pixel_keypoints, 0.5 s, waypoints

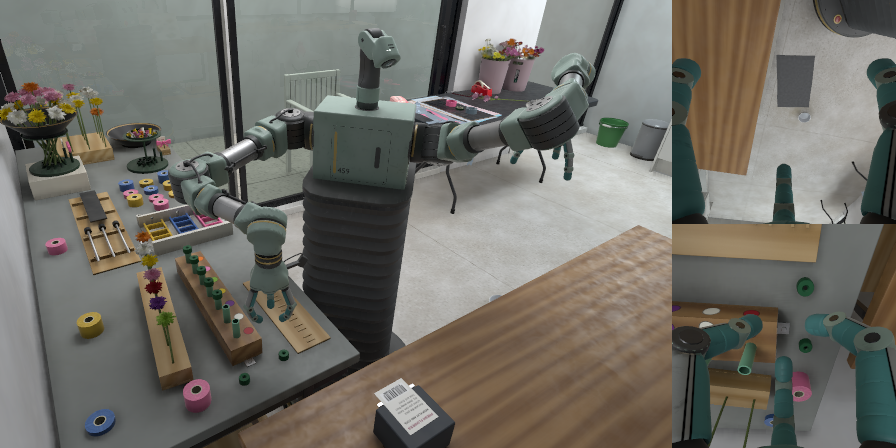R -155 210 1057, -4 86 51, 13 52 -85, 44, tips 0 -30 146, 26 15 146, -26 15 146. L 571 -166 1212, -4 86 51, -98 -14 15, 142, tips 0 82 147, 71 -41 147, -71 -41 147. Base. Camera 858, 4 -86 -51

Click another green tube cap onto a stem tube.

R446621528447665522446690529t500500500i500500500m500500500 L720344500676403500738413500 B500500500
